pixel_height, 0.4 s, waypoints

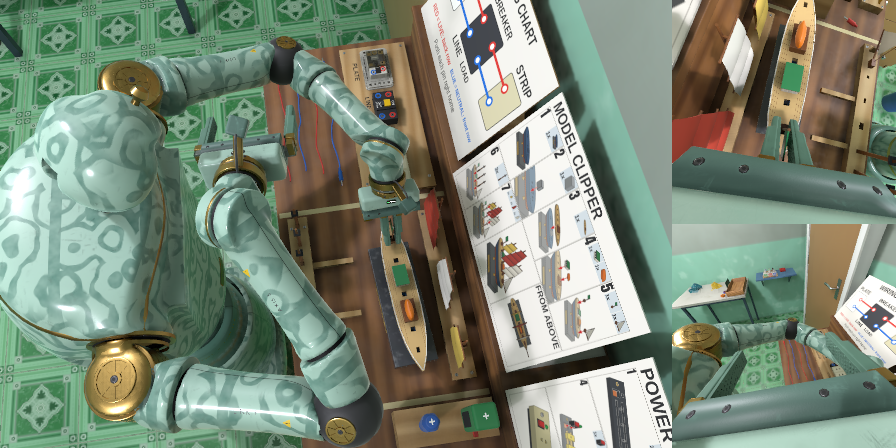R -149 733 455, -2 40 92, 99 -12 7, 110. L 80 1101 404, 10 85 -51, -98 0 -19, 11. Base. Camera 1225, -3 93 37, 100 3 0

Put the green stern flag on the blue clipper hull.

R250120492 L391238118500500500489 B500500500
